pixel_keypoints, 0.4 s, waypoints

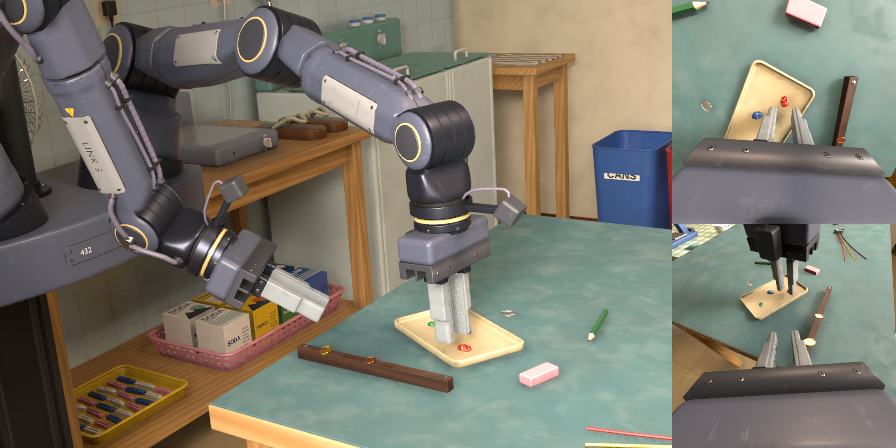R -24 95 1151, 89 46 0, -16 30 -94, 20. L 133 118 1121, 12 96 26, -67 27 -69, 21. Camera 1254, -8 -95 -29

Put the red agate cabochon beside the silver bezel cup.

R388549500 L606521505604679505625660505
